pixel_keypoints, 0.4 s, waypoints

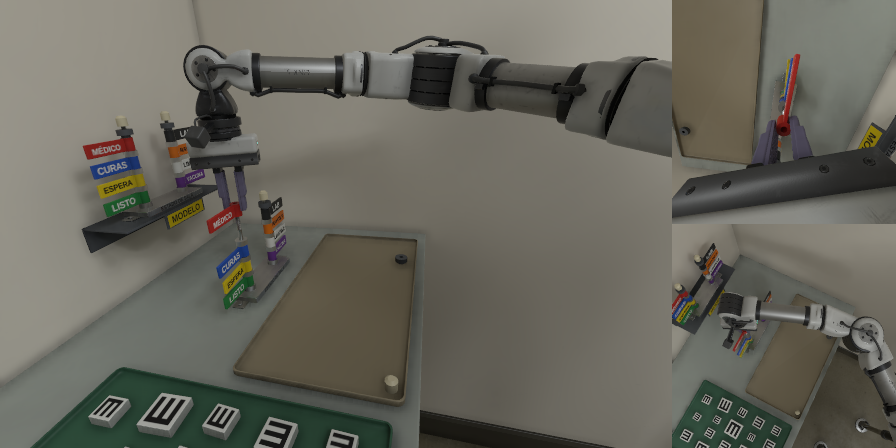R -186 -37 601, 6 92 38, -99 10 -10, 18. Camera 381, -5 -92 -38

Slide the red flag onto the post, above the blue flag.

R388378506405475504394477507
